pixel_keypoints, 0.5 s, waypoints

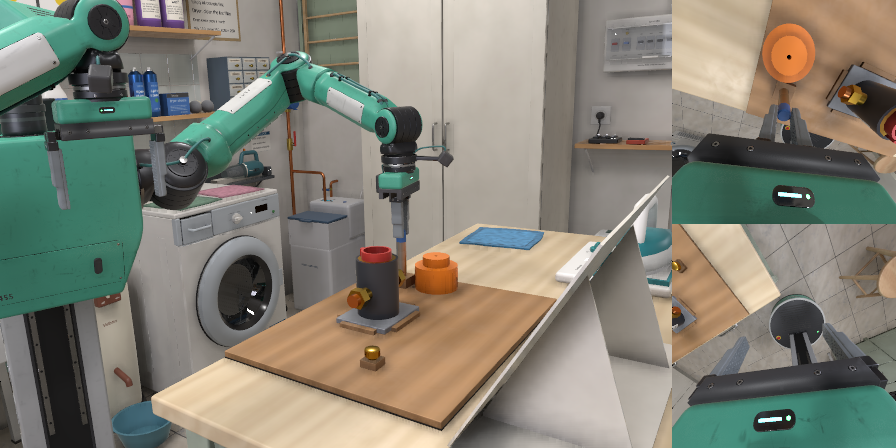R -290 -41 757, 4 97 23, -84 16 -52, 110. L 131 12 1163, 5 97 23, -44 23 -87, 19. Camera 413, -5 -97 -23

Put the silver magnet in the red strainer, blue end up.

R266313500328443500225463500 L556367452555463458560459450
